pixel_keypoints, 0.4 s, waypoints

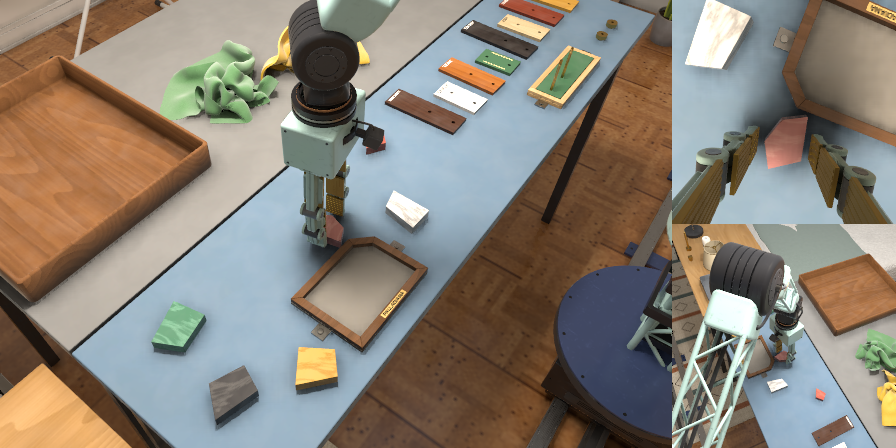R -16 -10 996, 0 64 77, -41 70 -58, 63. Camera 799, 0 -64 -77

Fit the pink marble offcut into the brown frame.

R488415500497470495481510505
